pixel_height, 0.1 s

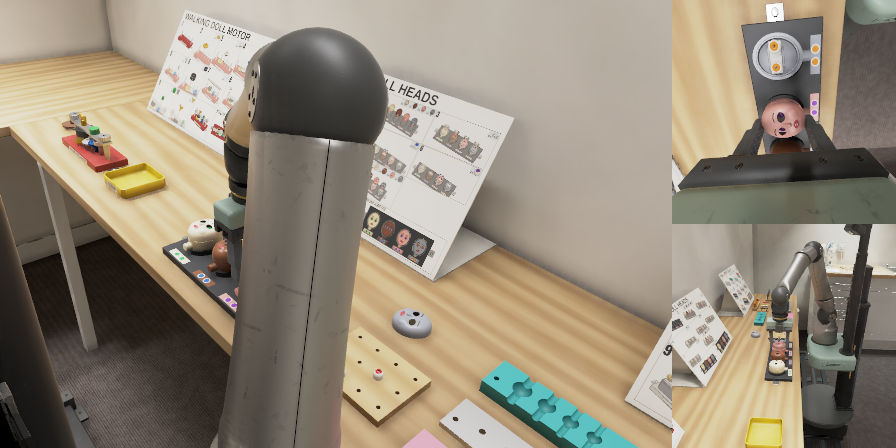R -99 498 694, 0 100 0, -74 0 -68, 59. Base. Camera 558, 3 52 86, 100 -5 0

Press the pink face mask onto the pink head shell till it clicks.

R255266055500500500490
